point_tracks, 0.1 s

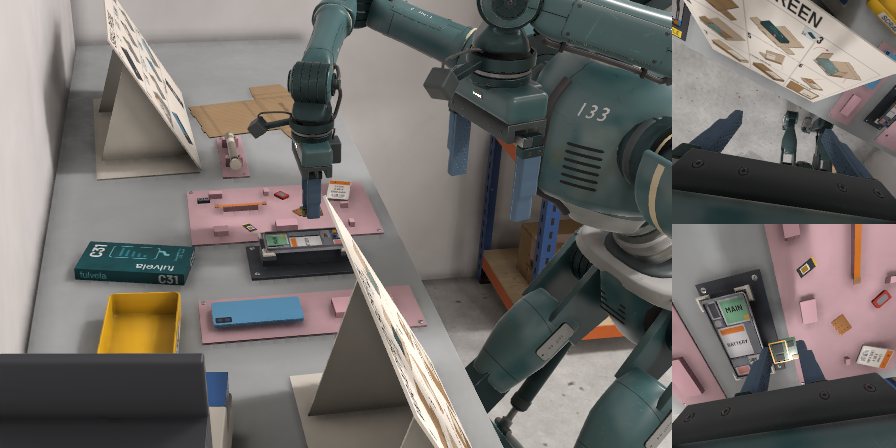R -40 -31 1598, -2 88 48, -19 -48 86, 35. L 163 -42 1063, -2 88 47, -43 -43 79, 110. Base. Camera 1570, 2 -88 -47
0: (310.7, 135.3, 1.540)
1: (313.1, 211.5, 1.575)
2: (307.4, 195.9, 1.622)
10: (497.9, 78.0, 1.007)
11: (454.6, 161.3, 1.115)
12: (522.0, 209.7, 1.012)
base: (0.000, 0.000, 0.000)

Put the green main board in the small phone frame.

0: (287.5, 145.6, 1.503)
1: (290.1, 222.9, 1.539)
2: (285.6, 207.7, 1.583)
10: (497.6, 78.4, 1.007)
11: (454.3, 161.6, 1.115)
12: (521.7, 210.1, 1.012)
